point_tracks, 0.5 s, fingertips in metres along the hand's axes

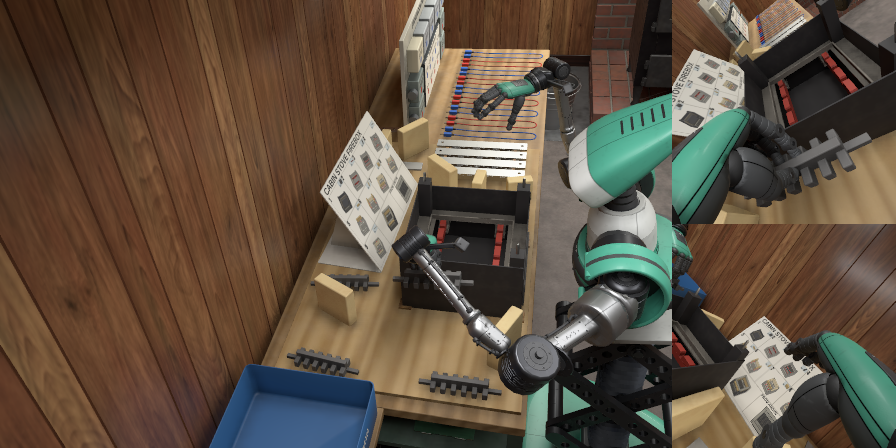R 444 -288 1927, -44 80 40, -83 -20 -52, 96, tips 15 -12 123, 21 106 124, 4 106 125, -13 107 122, -28 104 102. L 224 111 1624, 20 73 66, -15 68 -71, 6, tips 16 -35 124, 29 -55 125, 4 -57 125, -13 -59 122, -28 -53 109. Base. Camera 1360, -11 -77 -63
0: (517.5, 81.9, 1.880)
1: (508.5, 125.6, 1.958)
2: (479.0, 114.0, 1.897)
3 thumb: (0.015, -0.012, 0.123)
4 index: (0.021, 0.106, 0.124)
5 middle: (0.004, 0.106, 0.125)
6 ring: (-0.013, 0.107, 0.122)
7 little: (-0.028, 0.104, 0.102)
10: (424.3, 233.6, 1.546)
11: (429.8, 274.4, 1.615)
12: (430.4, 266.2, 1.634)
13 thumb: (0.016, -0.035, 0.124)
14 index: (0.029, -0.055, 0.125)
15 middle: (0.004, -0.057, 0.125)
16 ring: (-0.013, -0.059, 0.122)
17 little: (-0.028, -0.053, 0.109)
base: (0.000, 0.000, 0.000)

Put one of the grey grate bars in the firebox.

0: (517.9, 81.8, 1.880)
1: (508.8, 125.5, 1.958)
2: (479.3, 113.9, 1.898)
10: (445.2, 182.1, 1.545)
11: (449.8, 224.0, 1.617)
12: (450.5, 218.2, 1.631)
13 thumb: (0.019, -0.069, 0.108)
14 index: (0.020, -0.038, 0.117)
15 middle: (0.004, -0.050, 0.122)
16 ring: (-0.012, -0.054, 0.120)
